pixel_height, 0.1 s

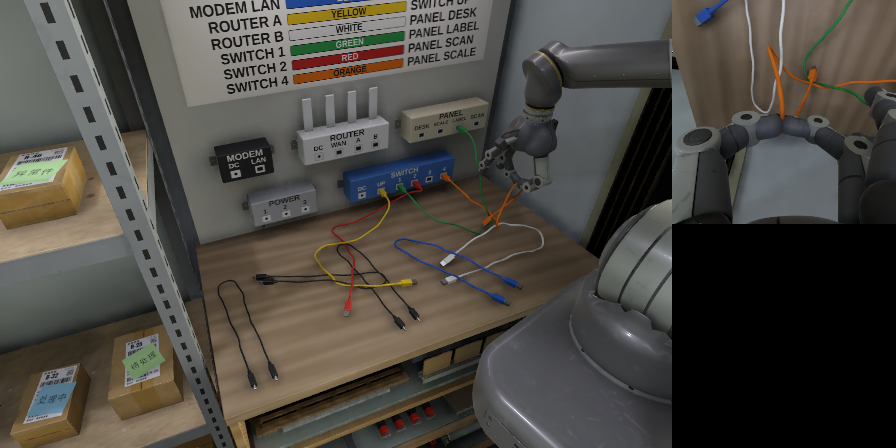R 420 530 863, 2 100 7, -40 -5 92, 0, tips 0 -13 158, 30 94 176, 0 7 160, -30 95 176. Base. Camera 711, -2 59 81, 100 4 0

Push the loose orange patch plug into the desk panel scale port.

R517183181t500507495i500500500m500488493r500500500 B500500500
